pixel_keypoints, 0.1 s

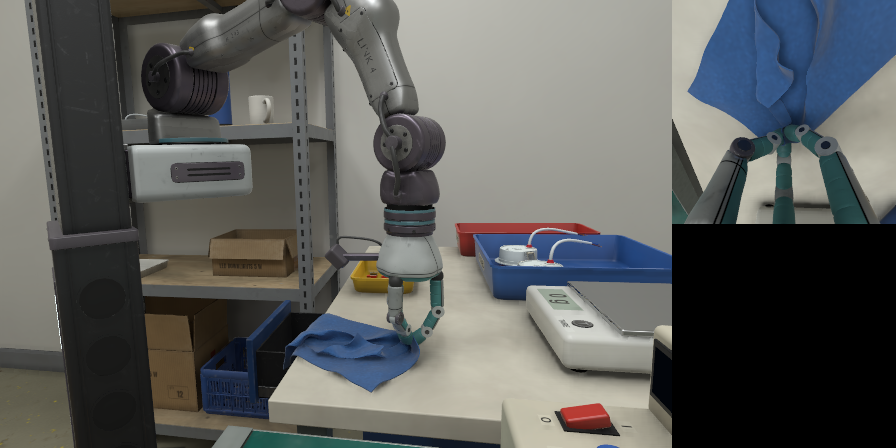R 88 135 539, 2 99 15, 60 -13 79, 0, tips 0 -2 121, 6 4 123, -6 3 123. Camera 987, -3 -99 -14

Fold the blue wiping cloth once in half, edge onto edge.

R572519500565671490578657510t500483502i509505500m490506500
